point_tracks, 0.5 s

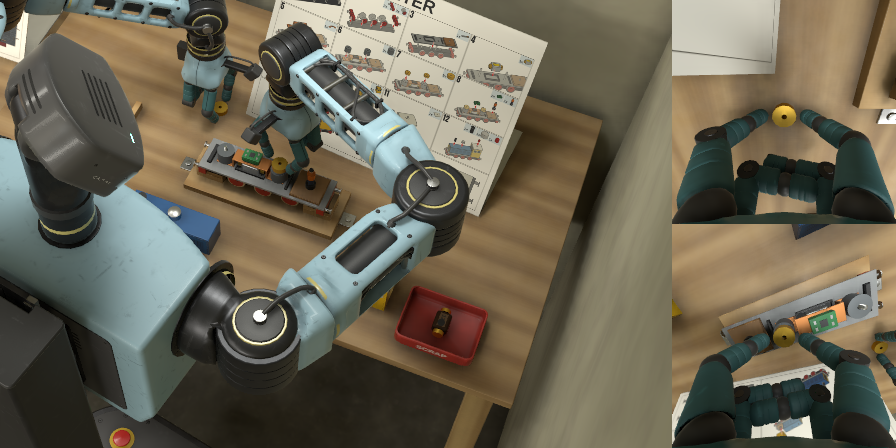R -72 -110 1676, -5 54 84, -75 -58 32, 29, tips 18 -22 131, 19 23 131, -19 -19 81, -19 12 104. L -208 -202 1828, -6 53 84, -36 78 -52, 32, tips 19 24 131, 19 -24 131, -19 19 81, -19 -12 104. Base. Camera 1459, 6 -54 -84
0: (288.8, 100.4, 1.575)
1: (299.2, 159.6, 1.668)
2: (275.4, 141.6, 1.684)
3: (0.018, -0.022, 0.131)
4: (0.019, 0.023, 0.131)
5: (-0.019, -0.019, 0.081)
6: (-0.019, 0.012, 0.104)
10: (205.9, 52.6, 1.726)
11: (202.2, 112.3, 1.814)
12: (215.3, 89.6, 1.841)
13: (0.019, 0.024, 0.131)
14: (0.019, -0.024, 0.131)
15: (-0.019, 0.019, 0.081)
16: (-0.019, -0.012, 0.104)
base: (0.000, 0.000, 0.000)

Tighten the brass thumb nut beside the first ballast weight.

0: (273.1, 98.9, 1.575)
1: (286.7, 142.8, 1.684)
2: (258.6, 155.3, 1.668)
3: (0.018, -0.023, 0.131)
5: (-0.019, -0.021, 0.084)
6: (-0.019, 0.021, 0.091)
10: (205.9, 52.5, 1.726)
11: (202.2, 112.2, 1.814)
12: (215.4, 89.5, 1.841)
14: (0.019, -0.024, 0.132)
15: (-0.019, 0.021, 0.085)
16: (-0.019, -0.021, 0.091)
